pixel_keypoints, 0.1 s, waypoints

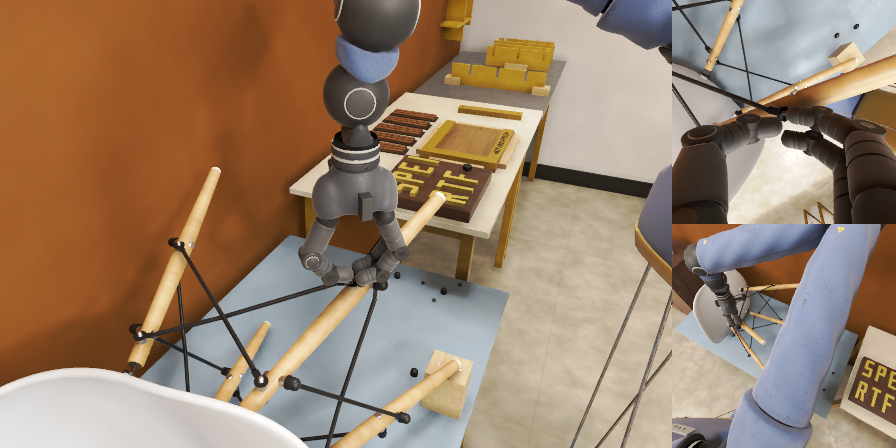R 25 77 744, 1 86 51, 96 -15 23, 1, tips 0 -13 158, 15 12 160, -15 8 159. Base. Camera 889, 0 -86 -51

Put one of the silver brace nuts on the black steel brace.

R519471502509585501525580503t500502499i500496498m500500500 B500500499
